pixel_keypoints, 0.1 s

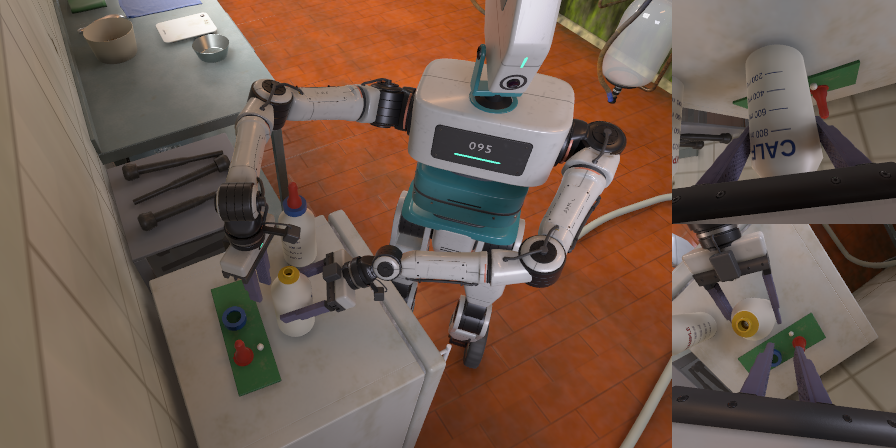R -153 128 988, 2 63 77, -34 73 -59, 32. L -112 172 1132, -86 35 37, 3 77 -64, 91. Base. Camera 1942, -1 -64 -77

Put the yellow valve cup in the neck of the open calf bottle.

R407552502419588502412621500 L496571514451623517453567511 B500500500
